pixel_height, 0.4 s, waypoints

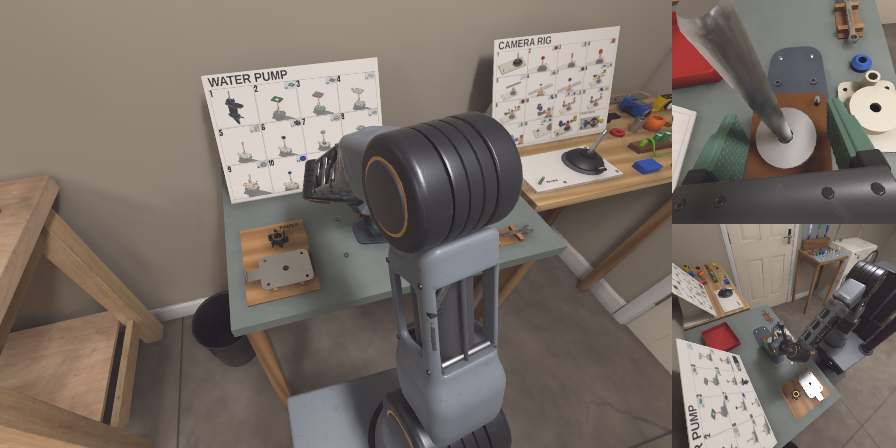R 125 482 505, 80 51 33, 39 -1 -92, 72. Base. Head -14 49. Camera 590, 0 75 66, 100 0 0

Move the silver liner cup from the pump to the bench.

R394196105501500500460
